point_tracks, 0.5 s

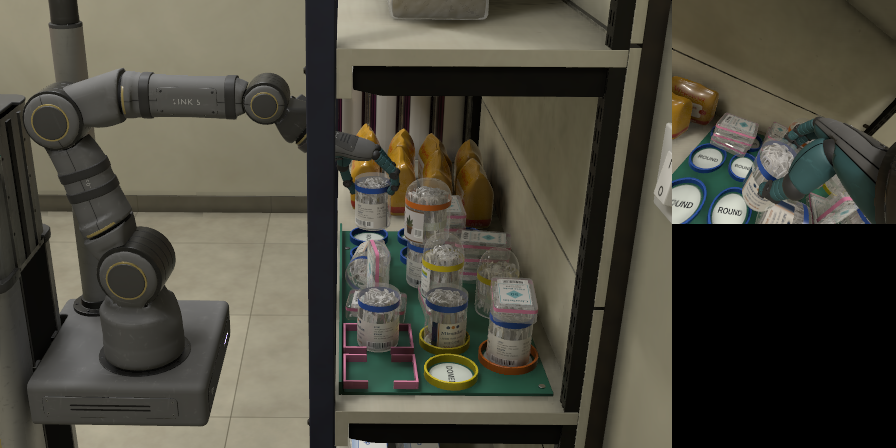R 57 -59 1367, 31 74 60, 91 -5 -41, 51, tips 12 7 104, 18 71 105, 3 71 105. Base. Camera 631, 0 -92 -40
0: (348.4, 122.8, 1.295)
1: (350.4, 186.7, 1.381)
2: (393.0, 183.6, 1.352)
3: (0.012, 0.007, 0.104)
4: (0.018, 0.071, 0.105)
5: (0.003, 0.071, 0.105)
base: (0.000, 0.000, 0.000)

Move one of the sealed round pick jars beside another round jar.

0: (350.4, 152.0, 1.334)
1: (354.1, 212.1, 1.418)
2: (387.9, 208.9, 1.400)
3: (0.014, 0.020, 0.103)
4: (0.017, 0.062, 0.105)
5: (0.003, 0.067, 0.104)
